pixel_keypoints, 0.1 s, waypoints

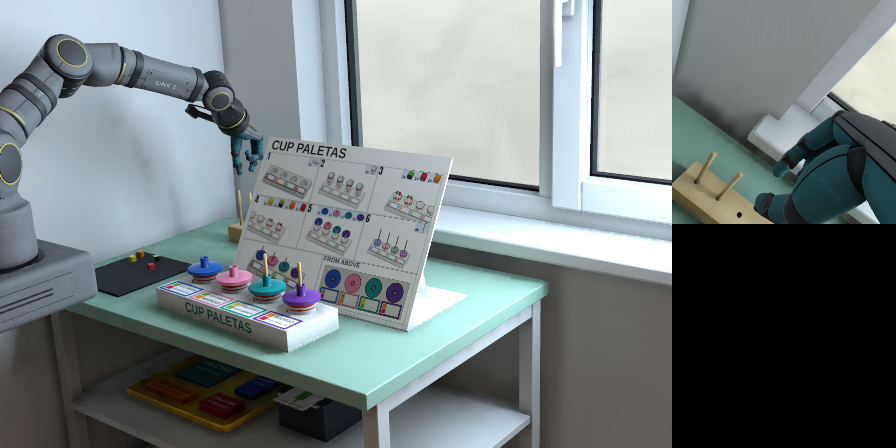R -188 -117 2021, -9 91 41, 67 -25 70, 9, tips 13 24 104, 13 55 105, 6 36 62. Base. Camera 640, -6 -96 -29

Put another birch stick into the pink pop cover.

R418341511411424513419420510t500500500i500500500m500500500 B500501500
